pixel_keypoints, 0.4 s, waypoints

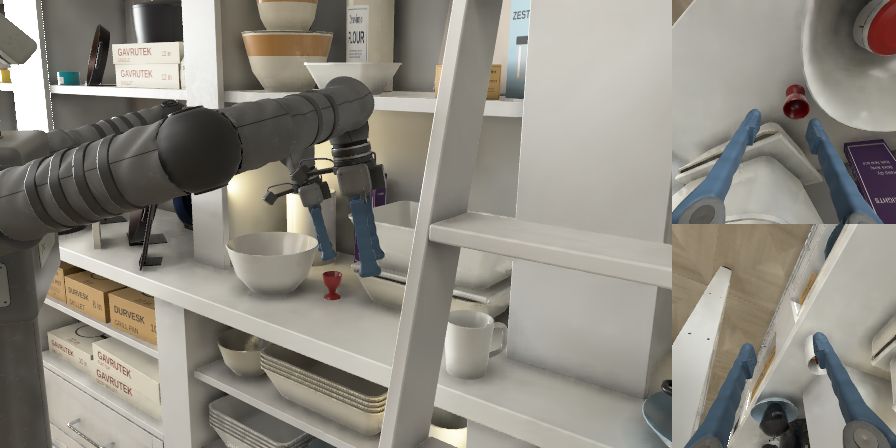R 59 58 1065, 19 96 20, 13 -23 97, 78. L -23 57 1503, 27 93 26, -13 -23 96, 63. Camera 534, 0 -97 -23

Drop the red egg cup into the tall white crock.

R521445500 L483504525495565524499581525
